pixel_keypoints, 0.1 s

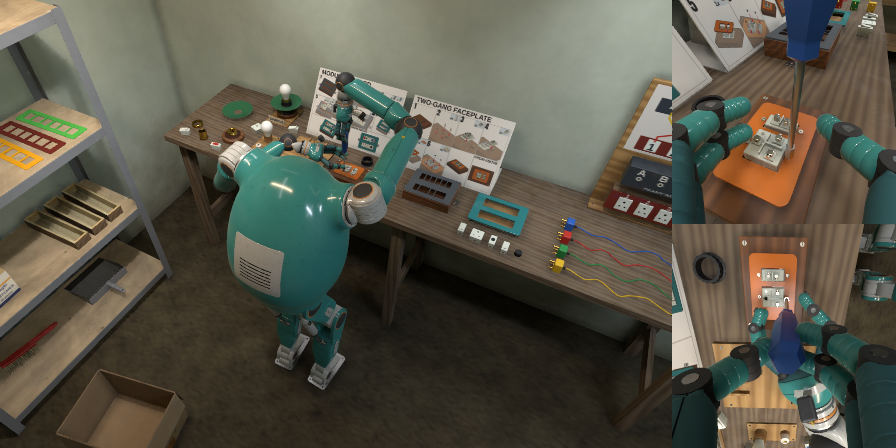R 34 -343 1857, 0 67 74, -41 68 -61, 12, tips 0 -15 145, 12 17 146, -12 12 146. L 27 -259 1956, 94 30 16, -12 73 -67, 50, tips 0 34 145, 12 -33 147, -12 -33 147. Base. Camera 2171, 0 -68 -73

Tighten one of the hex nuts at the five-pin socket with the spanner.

R508330501509366498506370503t500517492i500485494m500486494 L478391500505414498507395502t500501500i500500500m500500500 B500500500
